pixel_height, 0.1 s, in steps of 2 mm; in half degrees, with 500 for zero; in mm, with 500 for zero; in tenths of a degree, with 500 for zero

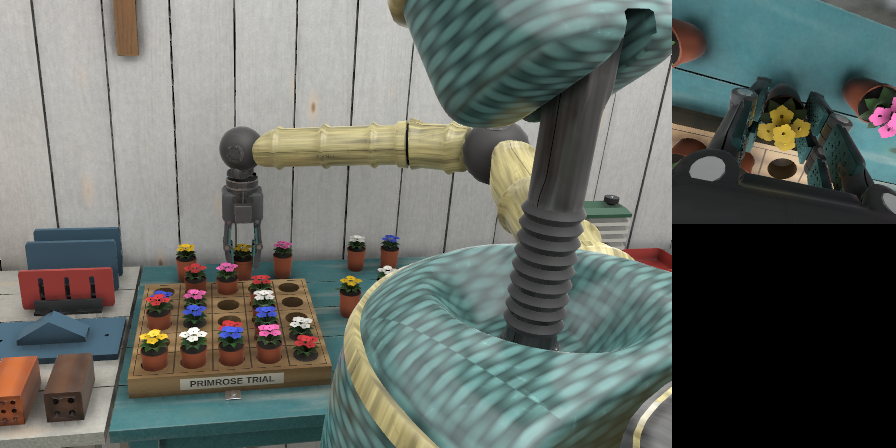R -167 562 1218, 0 100 0, 98 0 18, 38. Base. Camera 1475, 2 37 93, 100 -5 0

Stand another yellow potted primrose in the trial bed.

R243239477500500500497 B500500500
